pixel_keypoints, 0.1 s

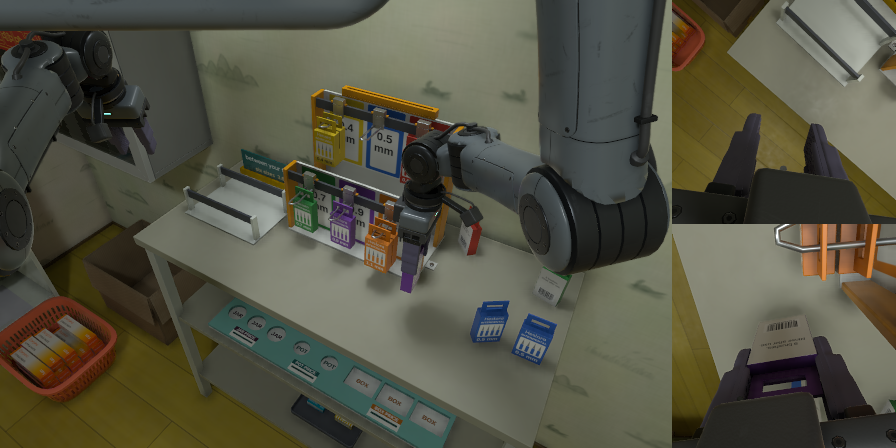R 146 62 852, -1 80 60, 45 -53 72, 51. L -362 -144 837, 2 49 87, 100 1 -2, 40. Base. Camera 753, -1 -76 -65

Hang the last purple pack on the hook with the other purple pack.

R565465496548558504569534488 L272308500 B500500500
